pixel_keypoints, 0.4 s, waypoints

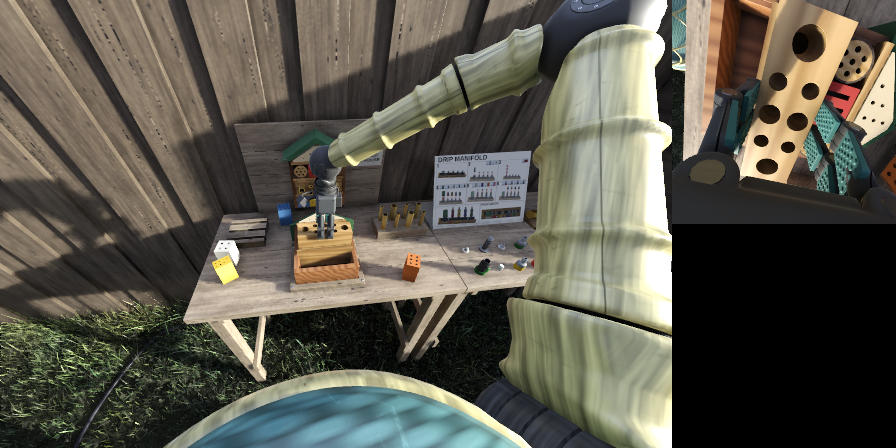R -38 11 746, -5 75 67, -12 -67 74, 56. Base. Camera 669, 0 -74 -67

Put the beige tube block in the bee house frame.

R486463505488517513486497499 B500500500
